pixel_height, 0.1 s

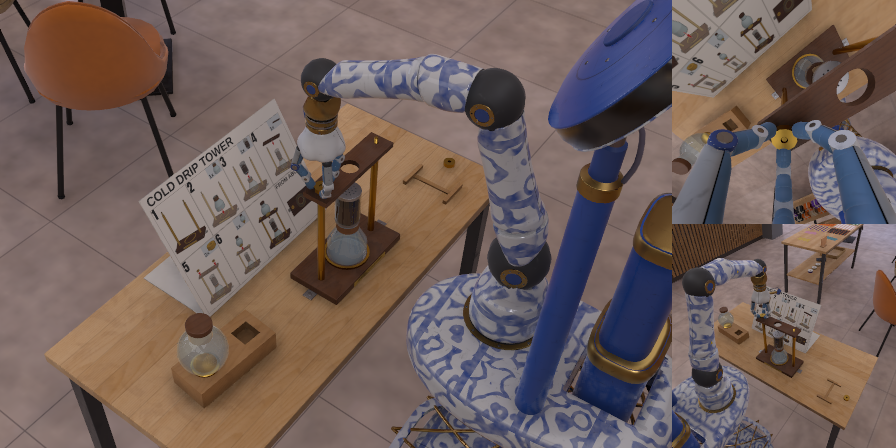R -13 1135 1219, 0 100 0, 97 0 -23, 23, tips 0 -19 146, 16 10 146, -18 10 146. Base. Camera 1435, 1 71 70, 100 -1 0

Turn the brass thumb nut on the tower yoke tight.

R320184301500513500485t500512494i484494492m516489492 B500500500
